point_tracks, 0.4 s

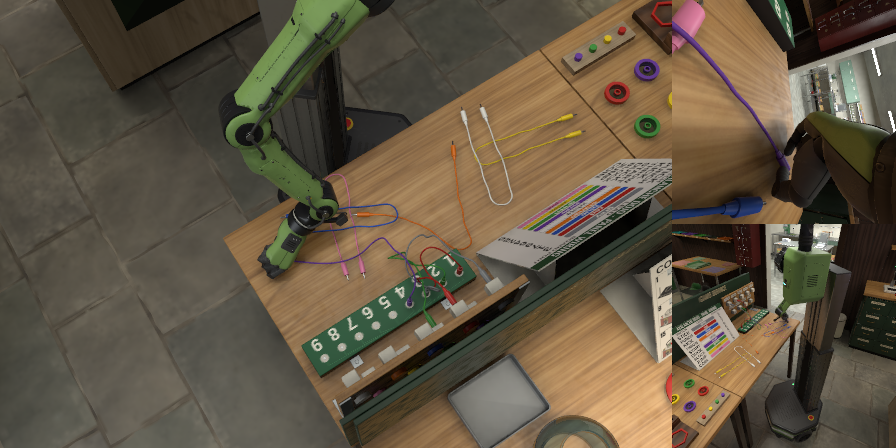R -152 75 1796, -52 13 85, -30 90 -33, 9, tips 17 30 107, 18 64 107, 6 44 74, -10 40 65. Base. Camera 2512, -6 -36 -93
0: (293.5, 250.1, 1.694)
1: (271.0, 249.9, 1.801)
2: (266.9, 261.3, 1.791)
3: (0.017, 0.030, 0.107)
4: (0.018, 0.064, 0.107)
5: (0.006, 0.044, 0.074)
6: (-0.010, 0.040, 0.065)
base: (0.000, 0.000, 0.000)

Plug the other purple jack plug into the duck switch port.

0: (293.0, 250.7, 1.698)
1: (271.1, 250.3, 1.805)
2: (267.0, 261.6, 1.796)
3: (0.018, 0.030, 0.107)
4: (0.017, 0.064, 0.108)
5: (0.006, 0.044, 0.073)
6: (-0.010, 0.040, 0.066)
